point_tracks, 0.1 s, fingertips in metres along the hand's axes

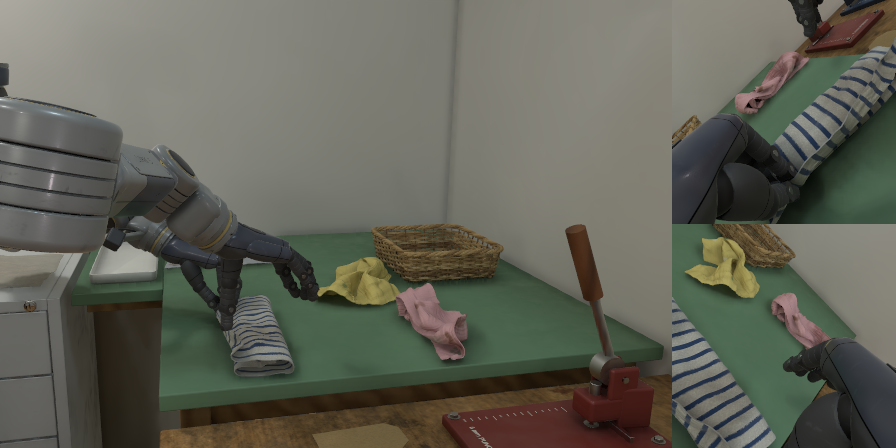R -96 109 856, 11 93 36, 78 -30 55, 96, tips 15 -12 123, 21 102 125, 4 106 125, -13 107 122, -28 101 104. L -184 137 1032, 32 93 16, -94 30 17, 0, tips 15 -43 125, 22 -52 126, 2 -48 124, -13 -47 122, -28 -49 109. Base. Camera 385, 2 -98 -21
0: (249.9, 221.3, 0.813)
1: (226.4, 320.5, 0.824)
2: (298.4, 288.3, 0.888)
3 thumb: (0.015, -0.012, 0.123)
4 index: (0.021, 0.102, 0.125)
5 middle: (0.004, 0.106, 0.125)
6 ring: (-0.013, 0.107, 0.122)
7 little: (-0.028, 0.101, 0.104)
10: (195.8, 238.7, 1.012)
11: (216.7, 308.9, 1.033)
12: (227.8, 305.5, 1.030)
13 thumb: (0.015, -0.043, 0.125)
14 index: (0.022, -0.052, 0.126)
15 middle: (0.002, -0.048, 0.124)
16 ring: (-0.013, -0.047, 0.122)
17 little: (-0.028, -0.049, 0.109)
base: (0.000, 0.000, 0.000)

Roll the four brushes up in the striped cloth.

0: (249.7, 213.5, 0.839)
1: (219.4, 308.5, 0.846)
2: (296.6, 286.8, 0.900)
4 index: (0.021, 0.106, 0.124)
7 little: (-0.029, 0.104, 0.102)
10: (195.8, 238.7, 1.013)
11: (216.6, 308.9, 1.034)
12: (227.8, 305.5, 1.030)
13 thumb: (0.020, -0.081, 0.102)
14 index: (0.018, -0.028, 0.114)
15 middle: (0.005, -0.040, 0.120)
17 little: (-0.027, -0.049, 0.109)
